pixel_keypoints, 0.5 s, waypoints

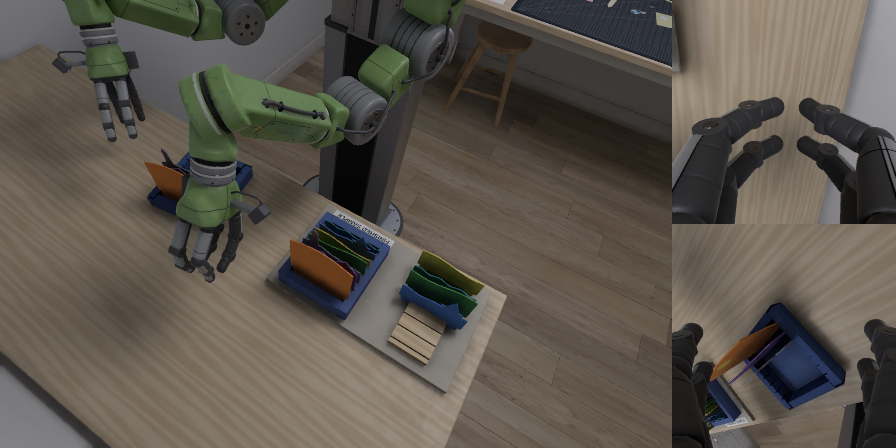R -428 -204 830, 7 87 48, -30 -44 85, 126, tips 19 -74 147, 18 74 147, -18 74 147, -18 -74 147. L -198 60 629, -20 83 51, -41 41 -82, 11, tips 18 19 147, 18 -8 147, -18 -8 146, -18 20 146. Base. Camera 1574, 6 -56 -82

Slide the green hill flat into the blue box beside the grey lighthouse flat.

R272257500287364500296339500t500500500i500500500m500500500r500499500 L446524446430630450440616446t500501500i500500500m500501500r500500500 B500500500
